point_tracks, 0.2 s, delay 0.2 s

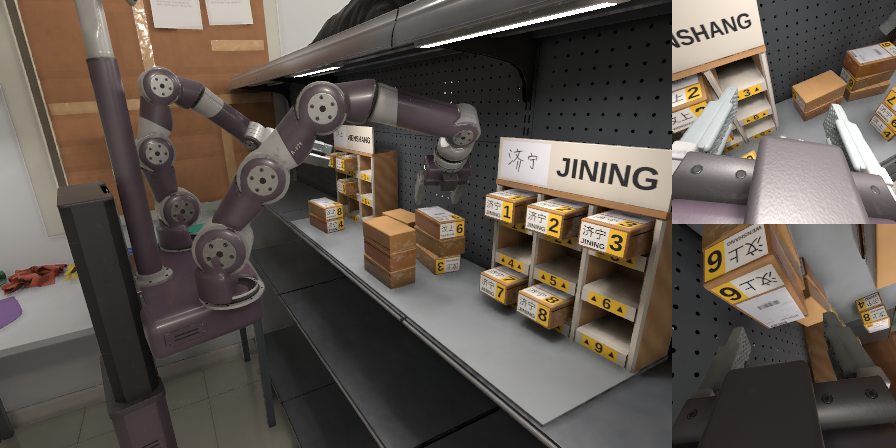R 242 -64 922, 0 56 83, -100 3 -2, 77. L -28 -205 1144, 97 24 9, -6 53 -84, 91. Base. Camera 423, -6 -95 -31
0: (447.2, 161.7, 0.823)
1: (455.4, 195.7, 0.923)
2: (415.2, 196.9, 0.921)
10: (286.3, 143.9, 1.134)
11: (323.9, 161.8, 1.097)
12: (326.9, 147.6, 1.191)
base: (0.000, 0.000, 0.000)

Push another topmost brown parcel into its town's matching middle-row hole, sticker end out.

0: (453.6, 163.5, 0.856)
1: (455.4, 197.2, 0.959)
2: (419.6, 201.6, 0.939)
10: (286.2, 144.0, 1.134)
11: (323.8, 161.8, 1.097)
12: (326.9, 147.6, 1.191)
